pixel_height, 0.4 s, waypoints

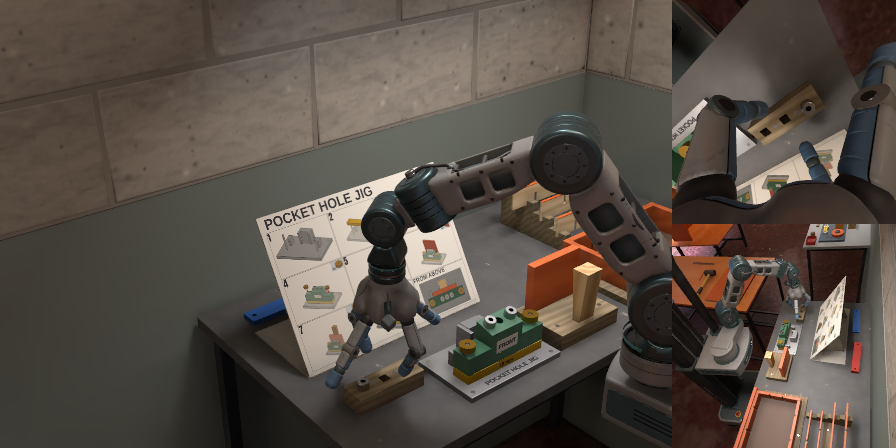R 55 838 1206, -2 100 4, -69 -4 72, 67, tips 0 -41 158, 124 0 138, 0 45 158, -124 0 138. Base. Camera 926, -2 44 90, 100 4 0

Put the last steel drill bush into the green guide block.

R362375057496515499470t500512500i500500500m500481500r500500500 B500500500
